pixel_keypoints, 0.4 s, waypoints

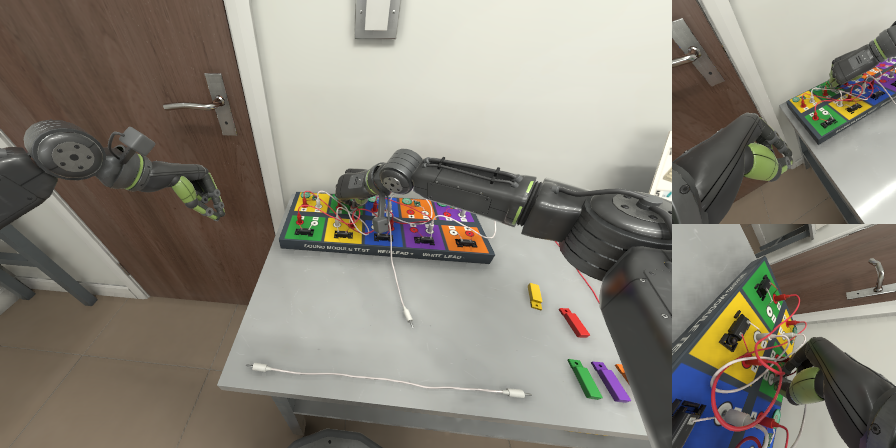R 48 -56 671, 16 24 96, -96 -20 21, 0, tips 15 39 124, 16 58 127, 7 45 63, -10 43 56, -22 41 51. L -239 -22 506, 38 74 55, -24 66 -71, 0, tips 14 -41 124, 18 -52 126, 7 -44 69, -10 -41 61, -21 -40 55. Base. Head 6 42. Camera 466, 0 -74 -67

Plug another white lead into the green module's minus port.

R520446507524471510513470506t504530486i506468484m500500501r500500500l500500500 L337403498377488494384476503t501496499i500504499m500500500r500500501l500500502 B500500500
